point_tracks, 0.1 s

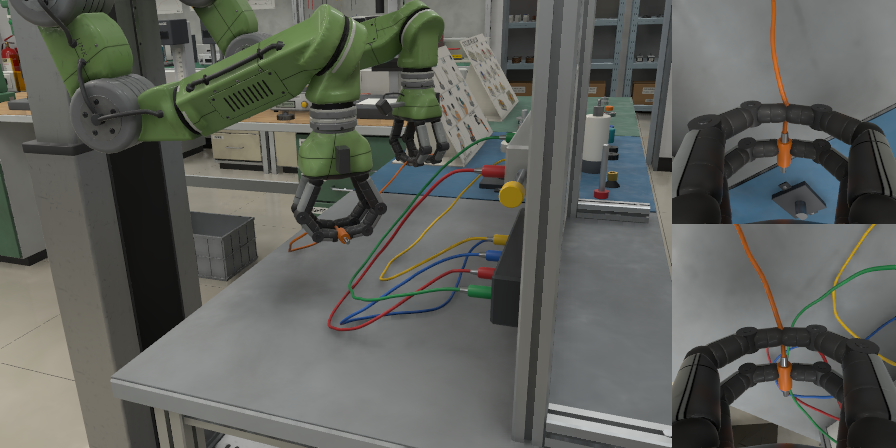R 3 19 833, 4 94 34, 97 -12 21, 0, tips 19 -6 129, 18 4 129, -18 12 128, -18 -11 129. L 156 -111 1179, 4 94 33, -52 -26 81, 0, tips 18 6 128, 18 -4 128, -18 -11 128, -18 12 128. Base. Camera 395, -5 -94 -33
0: (333.7, 150.2, 0.793)
1: (330.4, 238.2, 0.831)
2: (344.7, 236.4, 0.835)
3: (0.019, -0.006, 0.129)
4: (0.018, 0.004, 0.129)
5: (-0.018, 0.012, 0.128)
6: (-0.018, -0.011, 0.129)
10: (416.3, 101.9, 1.138)
11: (413.0, 164.1, 1.187)
12: (419.6, 166.0, 1.171)
13: (0.018, 0.006, 0.128)
14: (0.018, -0.004, 0.128)
15: (-0.018, -0.011, 0.128)
16: (-0.018, 0.012, 0.128)
base: (0.000, 0.000, 0.000)

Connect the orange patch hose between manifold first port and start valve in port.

0: (333.5, 150.1, 0.793)
1: (330.2, 238.1, 0.831)
2: (344.6, 236.3, 0.835)
3: (0.018, 0.011, 0.116)
4: (0.018, -0.021, 0.108)
5: (-0.018, -0.014, 0.110)
6: (-0.018, 0.016, 0.110)
10: (416.2, 101.8, 1.139)
11: (412.9, 164.0, 1.187)
12: (419.5, 166.0, 1.171)
13: (0.018, -0.010, 0.116)
14: (0.018, 0.020, 0.107)
15: (-0.018, 0.015, 0.109)
16: (-0.018, -0.014, 0.109)
base: (0.009, 0.000, 0.000)
